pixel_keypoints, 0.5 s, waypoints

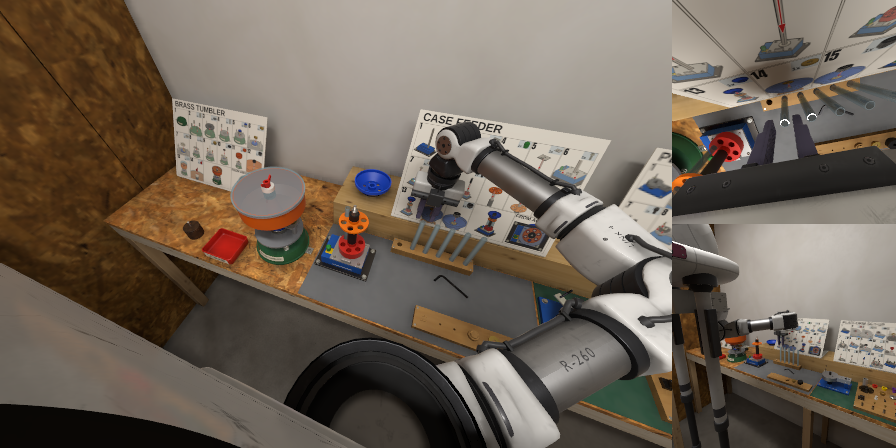R 245 -24 665, 0 64 77, 93 28 -23, 25. Base. Camera 670, 0 -64 -77

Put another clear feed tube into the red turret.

R599448540577493534594500535 B500500500
